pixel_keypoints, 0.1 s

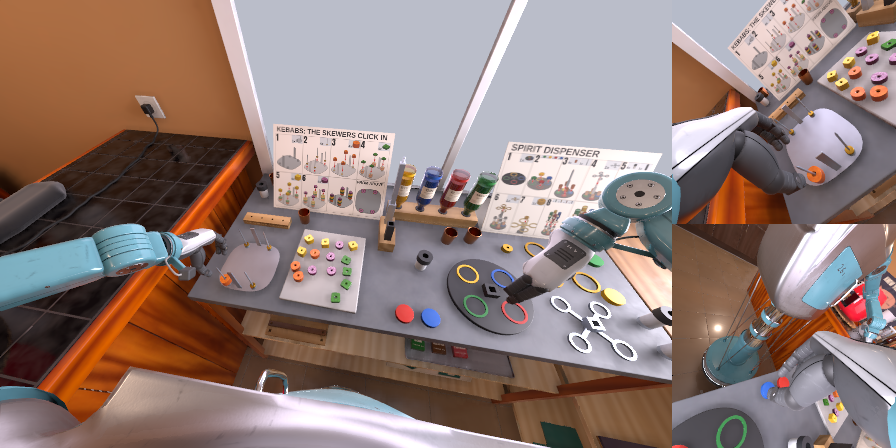R 356 138 437, 0 66 75, -89 35 -31, 10, tips 15 29 124, 16 65 125, 6 44 74. L -312 96 579, 0 66 75, -17 74 -65, 49, tips 15 -14 125, 21 -79 126, 4 -79 125. Base. Head 9 49. Camera 621, 0 -66 -75

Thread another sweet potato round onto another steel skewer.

R727555500686597502674610498t499500500i499500500m500500499 L367506503378569498396533505t500500500i500500499m500500500 E500500
